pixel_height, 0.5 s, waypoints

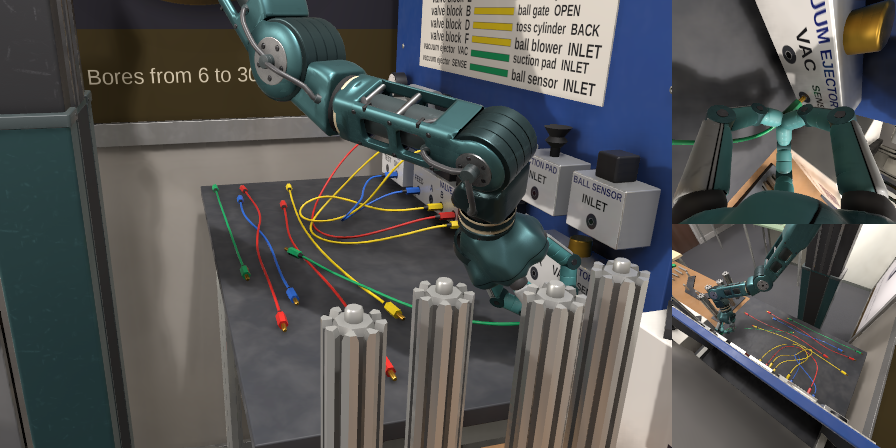R 259 332 621, 65 76 4, 58 -47 -67, 0, tips 0 -10 137, 5 3 134, -9 5 138. Base. Camera 375, 0 34 94, 100 -1 0

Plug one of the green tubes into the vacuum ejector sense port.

R565310047504497481509t500519484i482489481m523486476 B500500500
